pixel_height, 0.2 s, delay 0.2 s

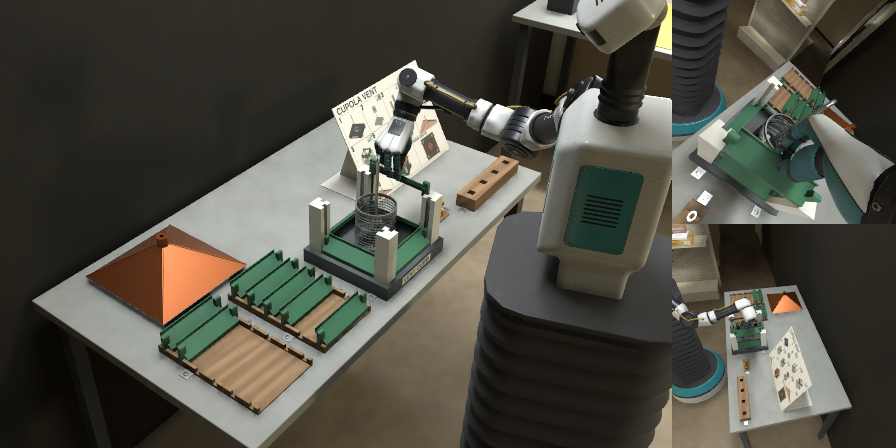R 161 1015 1635, 1 100 2, -52 2 -85, 0, tips 15 41 124, 24 55 126, 7 53 125, -10 43 56, -22 42 51. Base. Camera 1222, 0 58 81, 100 -1 0

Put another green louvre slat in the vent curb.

R396175200497500499500t499512495i499495498m499493498r500500500l500500500 B500500500
